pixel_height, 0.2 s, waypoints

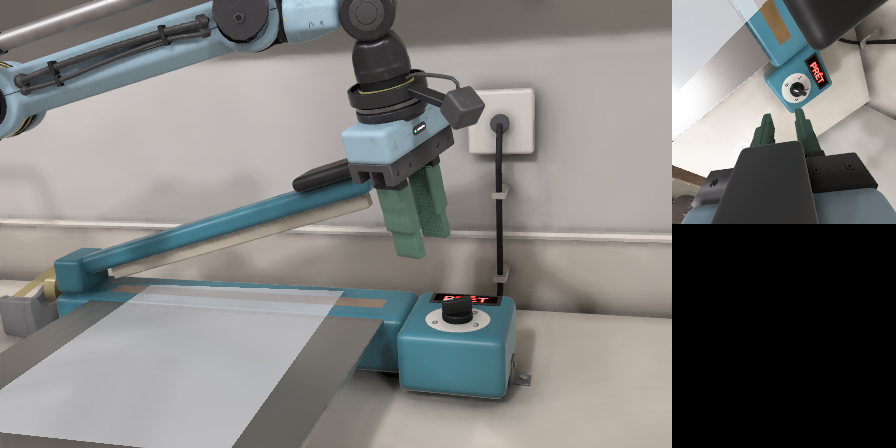R 68 195 644, 18 97 14, 66 -23 71, 32. Camera 378, -2 27 96, 100 7 0

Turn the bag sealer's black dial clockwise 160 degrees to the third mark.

R435250158494463492500
